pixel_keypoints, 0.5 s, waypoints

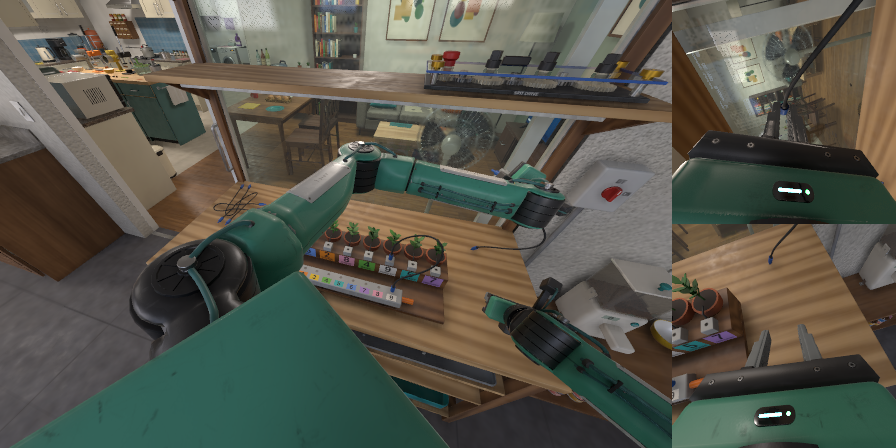R 432 203 592, 32 1 95, 90 30 -30, 40. L 463 -135 628, 29 -48 83, -43 71 56, 11. Base. Head 51 43. Camera 682, 0 -73 -69

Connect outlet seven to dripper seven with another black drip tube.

R682640500 L698479259682448280691437281 B500500500 E500500
